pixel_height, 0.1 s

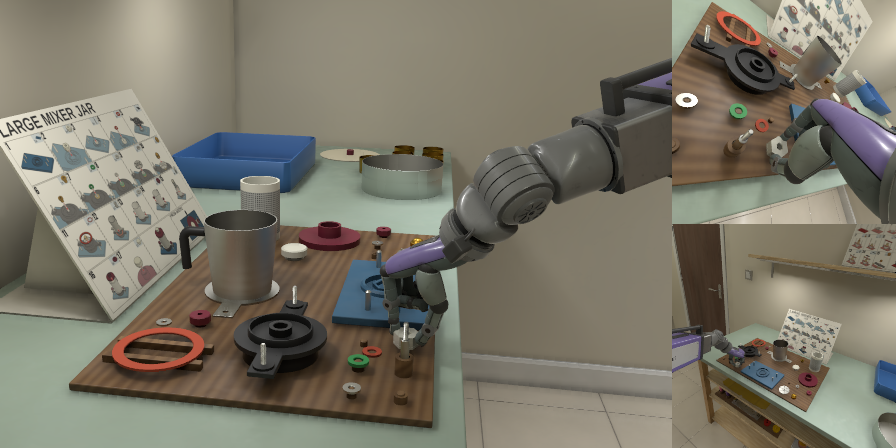R 96 371 760, 0 100 0, -78 0 63, 7, tips 15 28 121, 15 66 123, 6 34 82, -8 30 74, -17 31 65. Base. Camera 406, 1 30 95, 100 -2 0

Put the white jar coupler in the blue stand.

R406303064500500500493t501514495i502486496m501499496r500499496l501499496 B500500500
